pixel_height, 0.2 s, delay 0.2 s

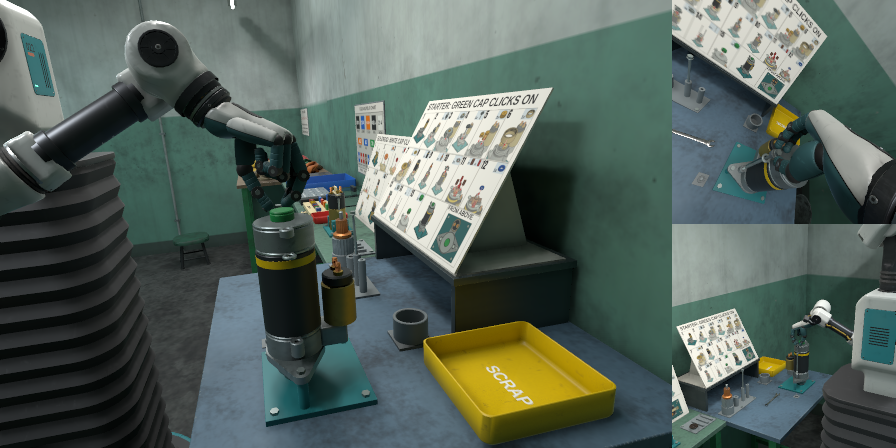R -89 107 557, 9 100 -3, 99 -8 8, 10, tips 15 34 124, 24 58 125, 7 60 124, -10 43 56, -22 42 51. Base. Camera 361, -2 25 97, 100 7 0

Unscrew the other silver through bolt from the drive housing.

R276199254507592497504t500498501i500504501m500502501r500499503l500499503 B500500500
